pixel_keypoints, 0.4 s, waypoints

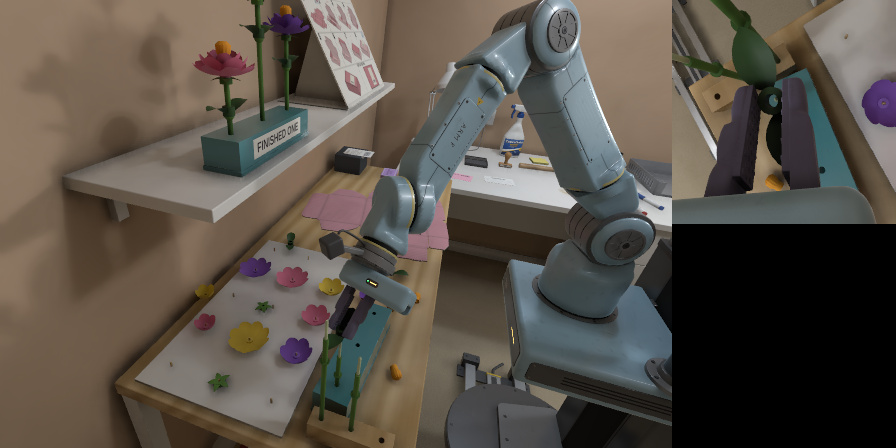R 4 139 501, -49 86 -14, -78 -35 52, 15. Base. Camera 535, 6 -87 -50

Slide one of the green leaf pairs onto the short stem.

R543566551511679535493662529
